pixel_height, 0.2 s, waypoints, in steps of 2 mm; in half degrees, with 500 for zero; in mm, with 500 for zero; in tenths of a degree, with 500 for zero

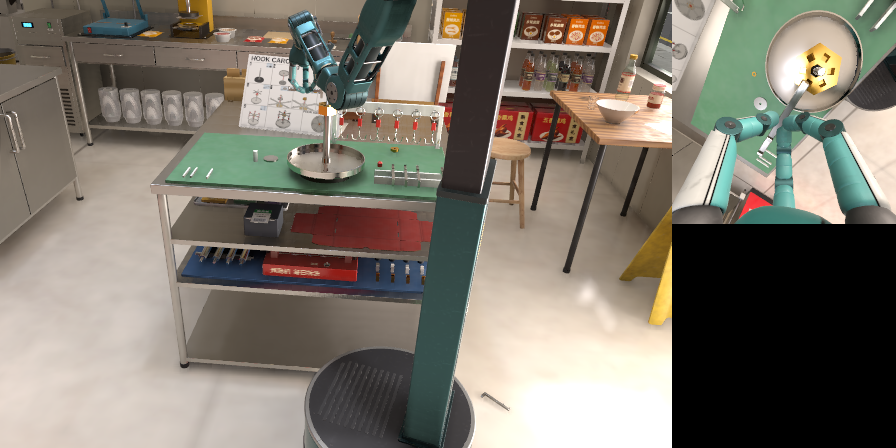R -79 467 1687, 3 98 21, 0 21 -98, 3, tips 0 -15 152, 6 3 149, -6 4 148. Base. Camera 1558, 2 49 87, 100 -4 0

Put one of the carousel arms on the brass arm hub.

R304092540498502501497t500515492i487492491m512493492 B500500500
